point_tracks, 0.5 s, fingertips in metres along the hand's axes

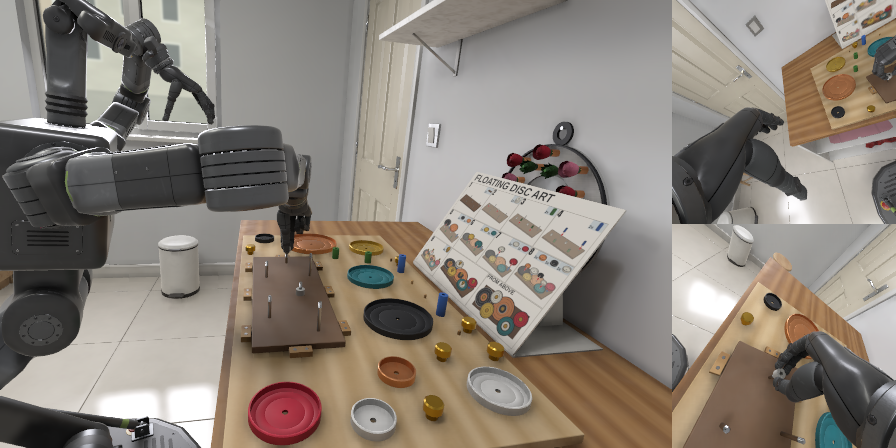R -118 53 876, -5 96 26, -5 -26 96, 9, tips 15 34 124, 24 59 125, 7 58 126, -10 43 56, -22 42 51. L -414 -297 1019, -7 96 27, -89 7 -46, 96, tips 15 12 123, 21 -106 124, 4 -106 125, -13 -107 122, -28 -104 102. Base. Camera 372, 7 -96 -27
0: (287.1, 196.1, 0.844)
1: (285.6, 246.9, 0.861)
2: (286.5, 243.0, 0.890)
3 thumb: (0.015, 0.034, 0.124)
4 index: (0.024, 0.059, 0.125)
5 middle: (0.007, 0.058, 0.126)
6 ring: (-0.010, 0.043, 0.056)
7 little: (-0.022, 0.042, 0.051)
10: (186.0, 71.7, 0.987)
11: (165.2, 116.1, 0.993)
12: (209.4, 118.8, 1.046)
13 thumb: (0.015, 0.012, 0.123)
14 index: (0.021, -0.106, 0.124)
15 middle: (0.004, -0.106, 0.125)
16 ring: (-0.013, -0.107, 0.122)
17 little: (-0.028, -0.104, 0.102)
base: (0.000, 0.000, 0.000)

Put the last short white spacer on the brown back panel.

0: (286.8, 201.5, 0.847)
1: (285.5, 251.4, 0.869)
2: (286.1, 248.6, 0.888)
3 thumb: (0.015, 0.044, 0.121)
4 index: (0.023, 0.055, 0.123)
5 middle: (0.006, 0.052, 0.123)
6 ring: (-0.010, 0.042, 0.056)
7 little: (-0.021, 0.041, 0.051)
10: (186.0, 71.7, 0.987)
11: (165.3, 116.1, 0.993)
12: (209.5, 118.8, 1.046)
